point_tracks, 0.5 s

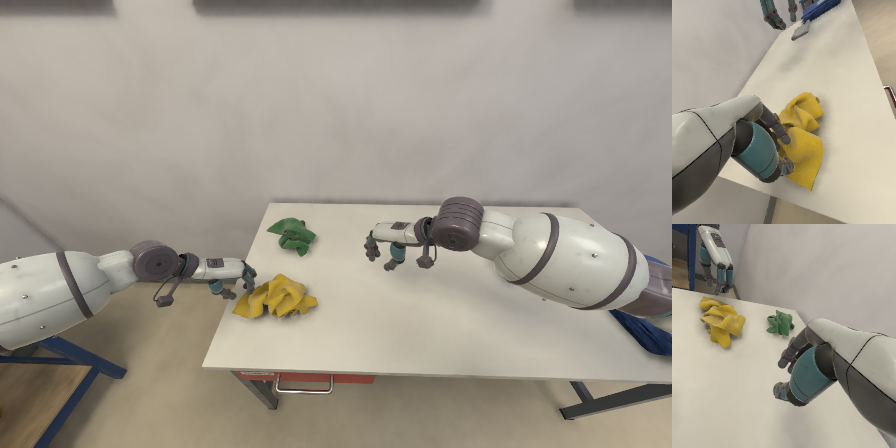R 129 103 640, -6 70 71, -69 -54 47, 27, tips 21 34 153, 30 82 155, 6 82 155. L -295 208 690, 5 72 69, -86 39 -34, 25, tips 20 -34 153, 31 -81 156, 6 -78 154. Base. Head 0 42. Camera 1506, 0 -74 -67
0: (390.0, 230.5, 0.555)
1: (386.7, 264.2, 0.629)
2: (373.6, 254.0, 0.652)
3: (0.021, 0.034, 0.153)
4: (0.030, 0.082, 0.155)
5: (0.006, 0.082, 0.155)
10: (223.8, 267.8, 0.607)
11: (231.7, 294.1, 0.682)
12: (246.5, 286.8, 0.698)
13: (0.020, -0.034, 0.153)
14: (0.031, -0.081, 0.156)
15: (0.006, -0.078, 0.154)
base: (0.000, 0.000, 0.000)
head: (0.001, 0.731)

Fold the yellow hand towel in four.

0: (390.0, 230.5, 0.555)
1: (386.7, 264.2, 0.629)
2: (373.6, 253.9, 0.652)
3: (0.021, 0.034, 0.154)
10: (229.2, 278.2, 0.639)
11: (232.8, 303.5, 0.711)
12: (251.1, 294.9, 0.732)
13: (0.021, -0.029, 0.153)
14: (0.030, -0.088, 0.155)
15: (0.006, -0.087, 0.155)
